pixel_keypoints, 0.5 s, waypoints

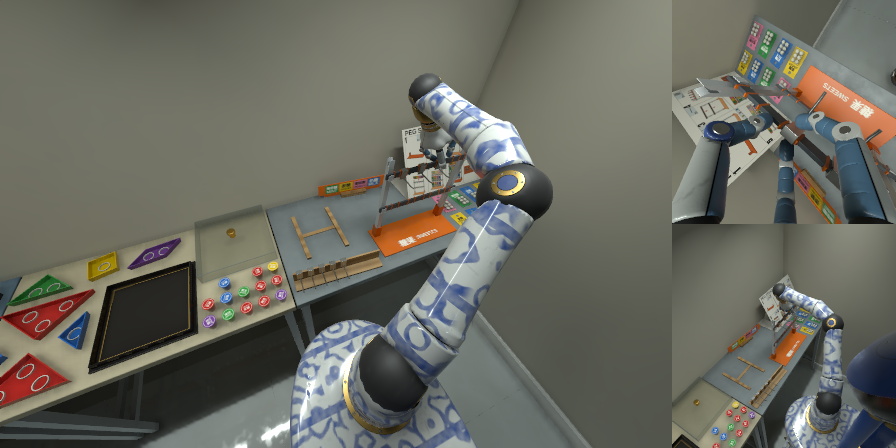R 330 -205 752, 49 40 77, -77 61 18, 30, tips 0 -23 147, 19 12 146, -18 14 145. Base. Head -22 48. Camera 738, 0 -67 -74

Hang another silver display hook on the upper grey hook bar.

R600350472615383474599401477t500500499i500500500m499498502 B500500500
